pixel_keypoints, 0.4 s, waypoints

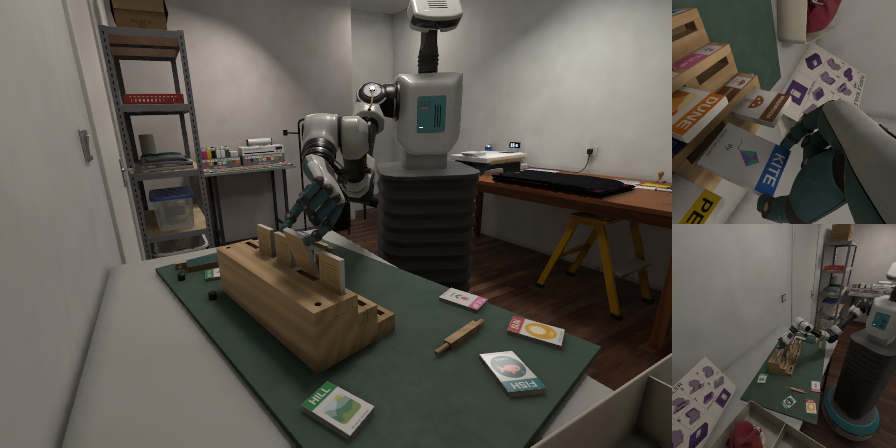R -62 14 596, -57 80 -21, 68 30 -67, 35, tips 16 11 124, 15 77 125, 6 45 63, -10 43 56, -22 41 51. Base. Camera 387, -4 -96 -29

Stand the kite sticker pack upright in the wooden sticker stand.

R501437501455512493469524510t501516498i501485497m500499500r500500500l501499501 B500500500
